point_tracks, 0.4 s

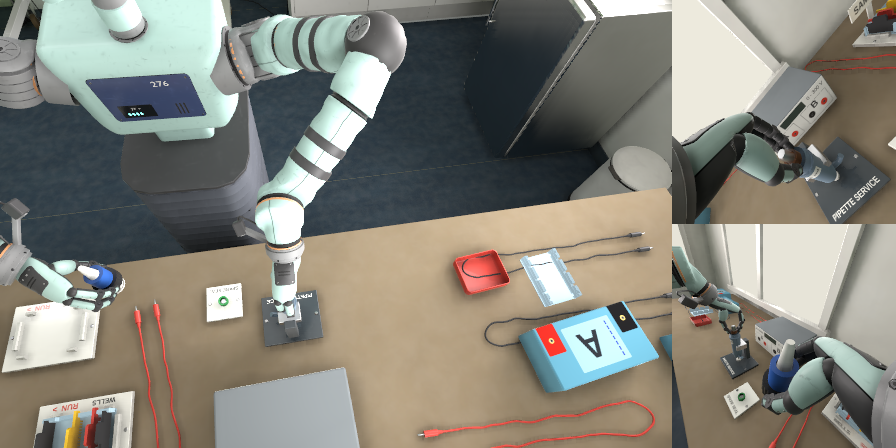R -392 96 646, 48 4 88, 59 72 -36, 37, tips 12 14 105, 18 62 105, 3 64 106. L -97 142 726, -3 46 89, -11 -88 45, 19, tips 13 -22 104, 18 -53 106, 4 -54 106. Base. Camera 875, 3 -46 -89
0: (20.3, 286.5, 0.541)
1: (99.3, 266.4, 0.656)
2: (111.6, 292.4, 0.636)
3: (0.012, 0.014, 0.105)
4: (0.018, 0.062, 0.105)
5: (0.003, 0.064, 0.106)
10: (277.9, 276.3, 0.619)
11: (284.1, 287.5, 0.735)
12: (285.2, 307.3, 0.717)
13: (0.013, -0.022, 0.104)
14: (0.018, -0.053, 0.106)
15: (0.004, -0.054, 0.106)
base: (0.000, 0.000, 0.000)

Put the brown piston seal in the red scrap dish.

0: (20.3, 286.5, 0.541)
1: (100.8, 269.9, 0.653)
2: (109.9, 288.9, 0.638)
3: (0.013, 0.023, 0.104)
4: (0.017, 0.058, 0.105)
5: (0.003, 0.060, 0.105)
10: (277.1, 273.2, 0.606)
11: (283.7, 289.6, 0.717)
12: (284.3, 300.4, 0.708)
13: (0.014, -0.031, 0.102)
14: (0.018, -0.046, 0.103)
15: (0.004, -0.051, 0.104)
